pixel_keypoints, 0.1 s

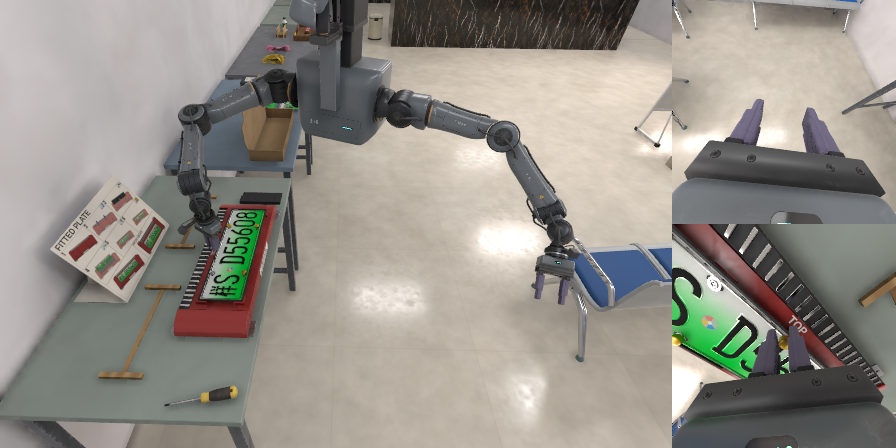R -457 79 1417, 0 75 66, -82 -38 43, 17. L 651 225 1158, -25 95 -17, -95 -21 23, 56. Base. Camera 1100, 1 -76 -66

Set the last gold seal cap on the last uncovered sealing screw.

R371507473380544478376542471 L717552500
